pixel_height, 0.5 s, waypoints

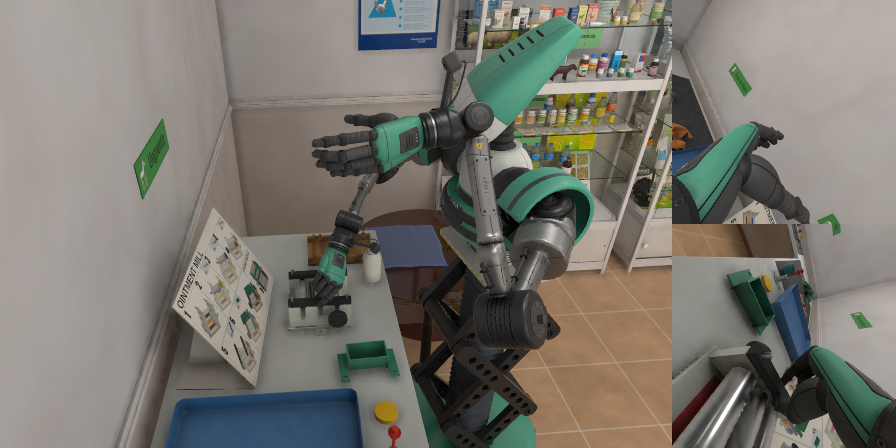R -60 888 1032, -55 82 -13, 12 -8 -99, 6, tips 15 32 124, 16 62 125, 7 45 62, -10 43 56, -22 42 50. L -6 314 774, -90 11 43, 43 -4 90, 96, tips 15 12 123, 21 -106 124, 4 -106 125, -13 -107 122, -28 -104 102. Base. Camera 986, -1 53 85, 100 2 0

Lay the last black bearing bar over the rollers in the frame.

R319298097500500499510t500492500i499507500m500499505r500500503l500499503 Lt500500500 B500500500
